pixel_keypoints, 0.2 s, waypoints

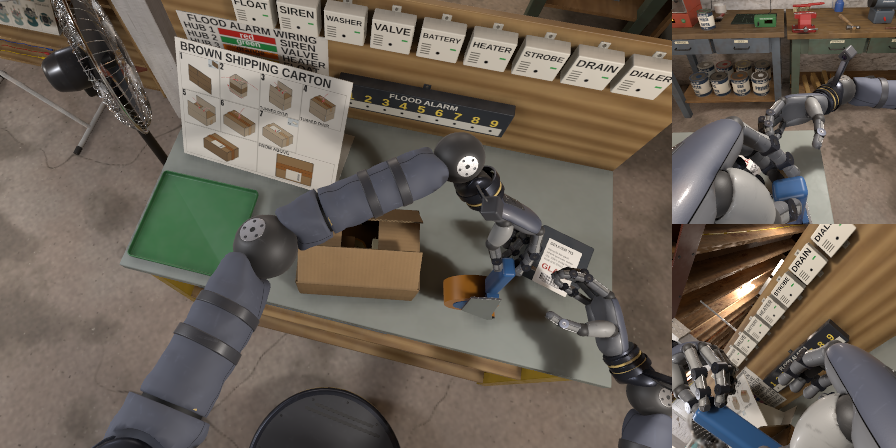R 396 127 754, -93 -35 9, 36 -91 22, 62, tips 15 9 124, 21 85 125, 4 86 125, -13 86 122, -26 82 111. L 290 70 714, 4 83 55, -100 5 -1, 16, tips 13 -31 124, 24 -60 126, 5 -64 126, -11 -51 119, -28 -57 109. Base. Camera 992, -1 -37 -93

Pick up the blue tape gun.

R755626509683624508696556510t500500500m500500500r500500500l500502499 L684468500664560500676559500t509465484i496520491m500514494r500500500l500500500 B500500500
